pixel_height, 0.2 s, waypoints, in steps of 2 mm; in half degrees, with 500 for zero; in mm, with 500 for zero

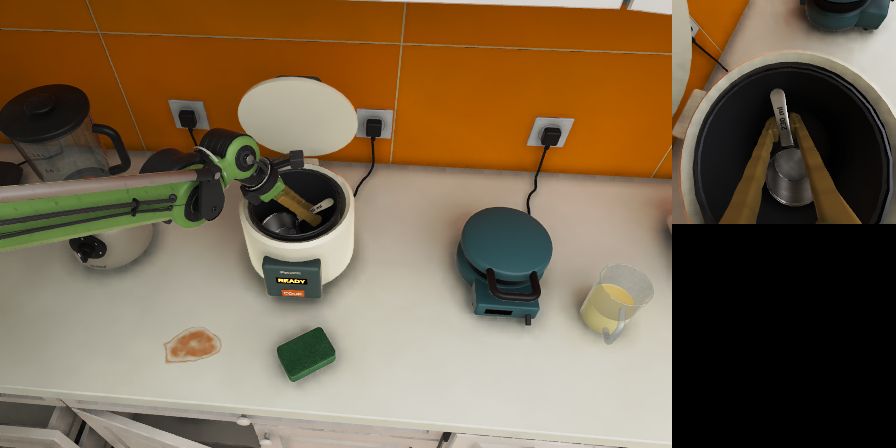R -62 800 688, 47 85 22, 41 0 -91, 13. Camera 1834, -1 77 64, 100 1 0

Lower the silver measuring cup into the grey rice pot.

R309213517500500500521
